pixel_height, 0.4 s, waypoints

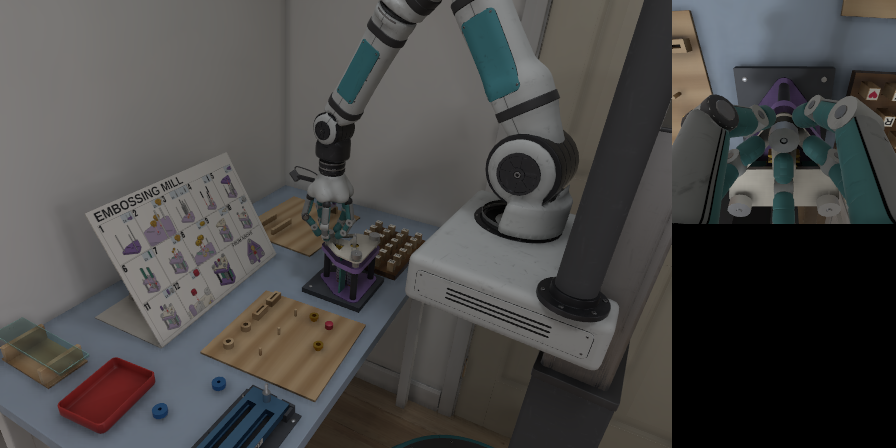R 11 541 997, 0 100 0, 99 0 13, 34, tips 0 -25 146, 24 -8 147, 15 20 147, -15 20 146, -24 -8 146. Base. Camera 686, 2 46 89, 100 -5 0

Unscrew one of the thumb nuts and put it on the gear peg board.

R328229145500569500490t500506500i494502500m497495499r503497500l504501500 B500500500
